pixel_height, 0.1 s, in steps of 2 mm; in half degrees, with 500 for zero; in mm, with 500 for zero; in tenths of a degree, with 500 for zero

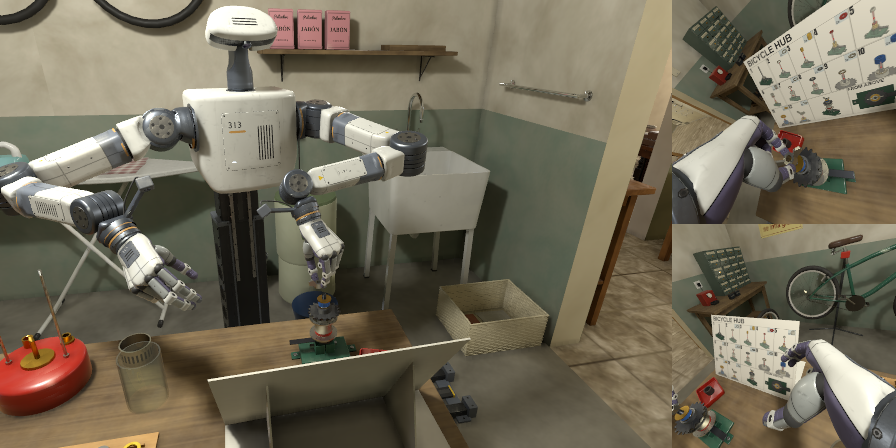R -264 419 656, 68 71 22, 31 0 -95, 80, tips 15 -1 124, 24 94 125, 6 94 125, -10 40 66, -21 39 59. L -30 499 816, 0 100 0, -68 0 74, 5, tips 15 -33 124, 15 -60 126, 7 -45 63, -10 -43 56, -22 -42 51. Base. Camera 1470, 1 40 92, 100 -1 0

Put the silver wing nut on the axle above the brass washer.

R190286525500500500499t500500500i500500500m500500500r500500500l500500500 L324284479500499500495t500498500i501503499m500501501r500500501l501500501 B500500500
